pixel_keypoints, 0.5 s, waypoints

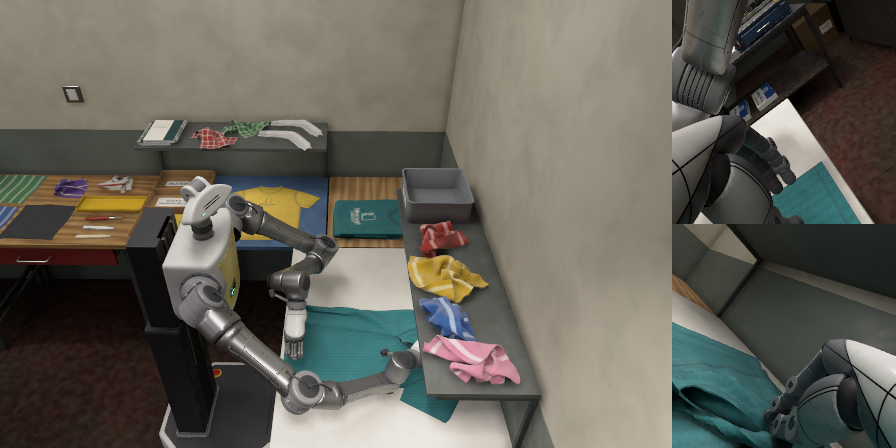R 337 444 1827, 41 41 82, 59 -80 11, 0, tips 18 46 135, 27 54 136, 7 55 136, -11 52 132. L -145 420 1732, 0 79 61, 1 -61 79, 30, tips 15 -28 134, 25 -74 135, 7 -74 135, -11 -74 132. Base. Camera 1485, 0 -80 -61

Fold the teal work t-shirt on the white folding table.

R584671501591687500596676501t504535483i493480491m499488493r500500500 L454649500457678498456691502t500500500m499499500r500500500 B500500500
